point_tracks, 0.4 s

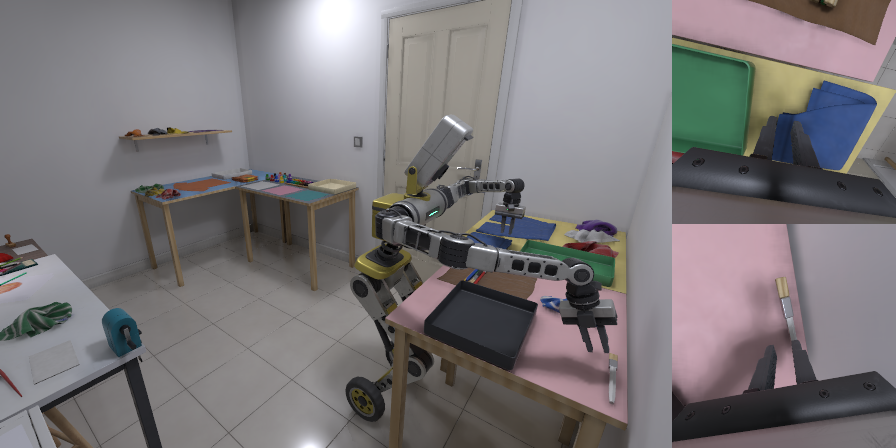R 676 317 847, 33 94 7, 71 -19 -68, 23. L 775 31 1487, 2 94 34, -76 -21 62, 21. Base. Camera 1429, -2 -94 -34
0: (583.7, 302.8, 0.838)
1: (586.3, 345.2, 0.861)
2: (606.9, 346.2, 0.832)
10: (509.9, 204.5, 1.446)
11: (500.6, 228.8, 1.500)
12: (510.5, 230.8, 1.474)
base: (0.000, 0.000, 0.000)

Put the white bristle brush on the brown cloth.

0: (593.0, 316.9, 0.828)
1: (596.6, 359.7, 0.849)
2: (617.7, 361.0, 0.820)
10: (509.9, 204.4, 1.446)
11: (500.7, 228.8, 1.500)
12: (510.5, 230.8, 1.474)
